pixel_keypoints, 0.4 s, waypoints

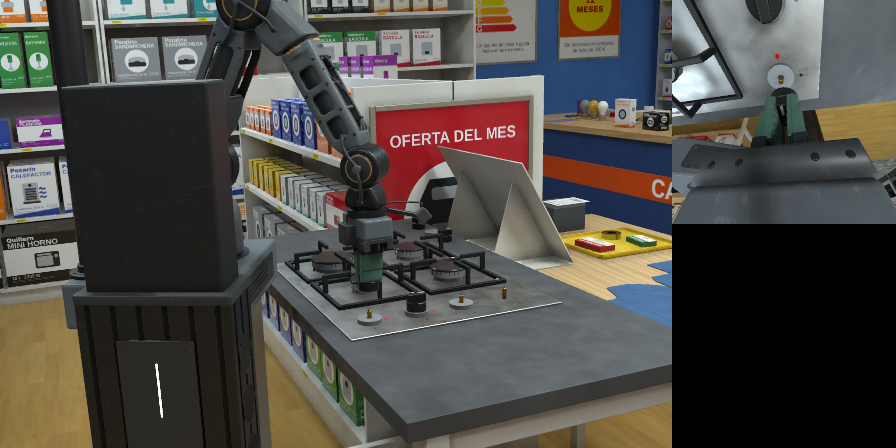R 57 85 1295, 4 98 22, 36 19 -91, 11. Base. Camera 470, -5 -97 -22

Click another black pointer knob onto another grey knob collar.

R529471503529568500533572507 B500500500
